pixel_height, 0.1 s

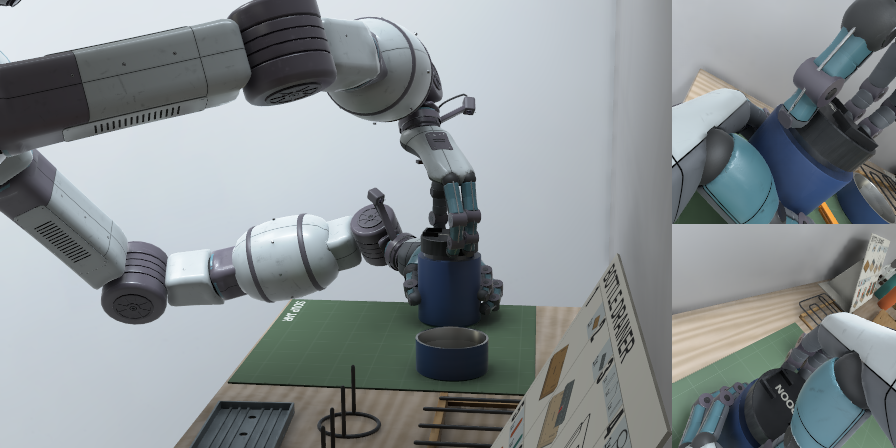R 166 372 1643, 1 100 0, 26 -1 -97, 84, tips 22 5 153, 30 110 155, 5 109 155. L 162 466 1632, -7 33 -94, -100 2 8, 83, tips 27 -7 153, 32 -109 154, 7 -112 154. Base. Camera 505, 0 21 98, 100 2 0

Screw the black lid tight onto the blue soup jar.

R450237131500446501502t499499500i500502500m500502500 L448302031500500501485t497460495i498527498m499514499 B500500500
